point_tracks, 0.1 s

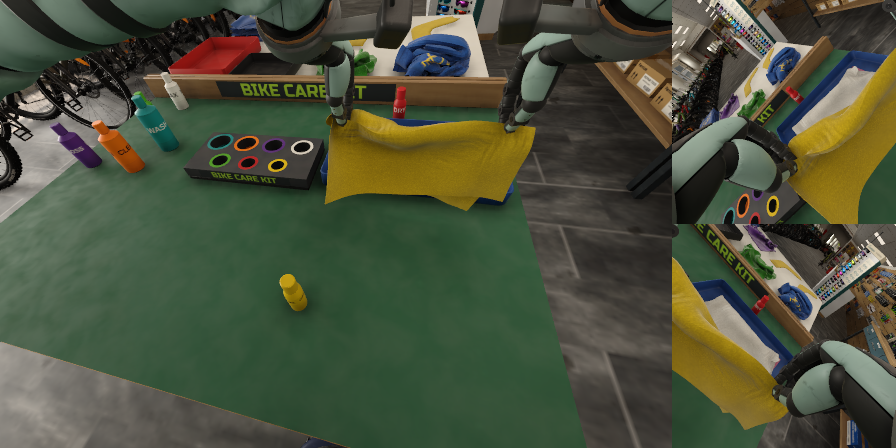R 193 -106 284, 8 61 79, 22 -78 58, 0, tips 14 42 100, 17 55 105, 3 51 104. L 5 -130 323, 8 61 79, -22 78 -58, 0, tips 15 -42 101, 18 -51 106, 3 -55 104. Base. Camera 358, -9 -61 -79
0: (585.7, -22.5, 0.190)
1: (513.0, 131.2, 0.278)
2: (509.9, 120.9, 0.290)
3: (0.014, 0.042, 0.100)
4: (0.017, 0.055, 0.105)
5: (0.003, 0.051, 0.104)
10: (329.0, -6.9, 0.228)
11: (337.1, 123.5, 0.317)
12: (340.5, 114.7, 0.329)
13: (0.015, -0.042, 0.101)
14: (0.018, -0.051, 0.106)
15: (0.003, -0.055, 0.104)
base: (0.000, 0.000, 0.000)

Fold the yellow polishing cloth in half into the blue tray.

0: (577.7, -34.1, 0.203)
1: (510.6, 115.7, 0.292)
2: (507.7, 106.4, 0.304)
3: (0.016, 0.060, 0.089)
4: (0.017, 0.037, 0.098)
5: (0.003, 0.042, 0.100)
10: (336.1, -18.1, 0.242)
11: (342.3, 109.9, 0.331)
12: (345.3, 101.8, 0.343)
13: (0.017, -0.065, 0.086)
14: (0.016, -0.025, 0.093)
15: (0.004, -0.046, 0.101)
